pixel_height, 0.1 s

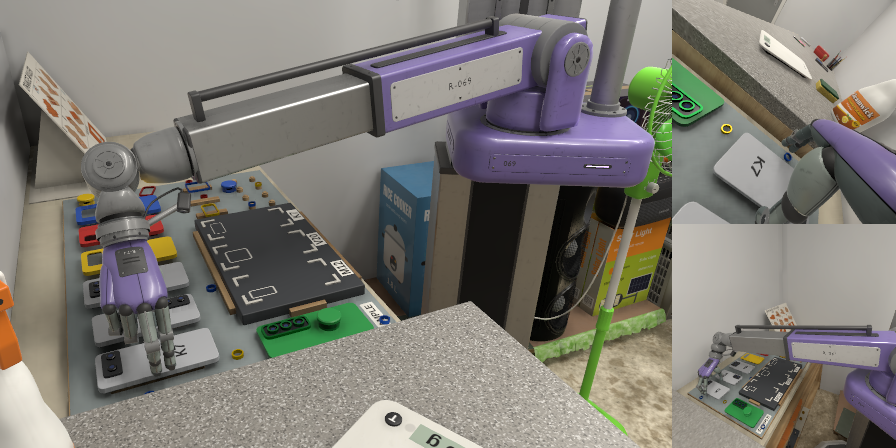R -236 470 588, 0 100 -1, 41 0 -91, 84, tips 15 -2 122, 24 97 121, 6 98 123, -9 32 79, -18 32 71. Base. Camera 526, 0 45 89, 100 0 0

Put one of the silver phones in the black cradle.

R157348041500500500499t500500500i500500500m500500500r500500500l501500500 B500500500
